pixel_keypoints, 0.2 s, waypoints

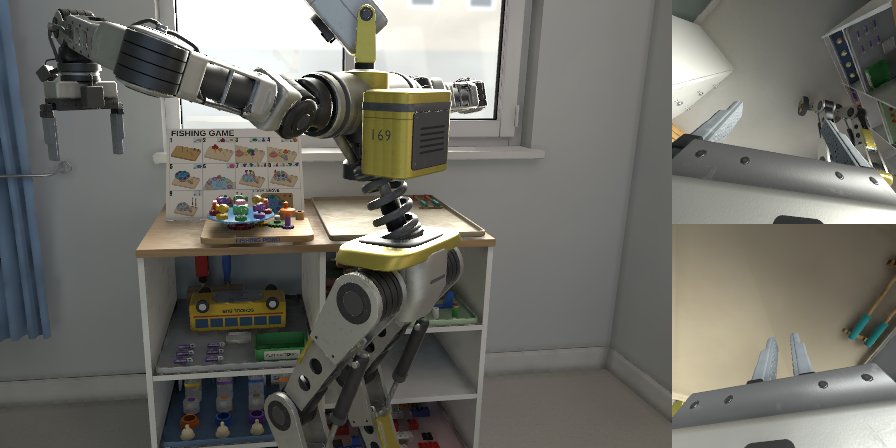R 158 -136 1899, -1 96 29, 72 -19 67, 19. L -445 -131 1066, -1 97 24, 63 -18 76, 110. Base. Camera 1197, 1 -97 -24

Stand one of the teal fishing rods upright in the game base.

R565381521557436524567435520 L246287500 B500500500
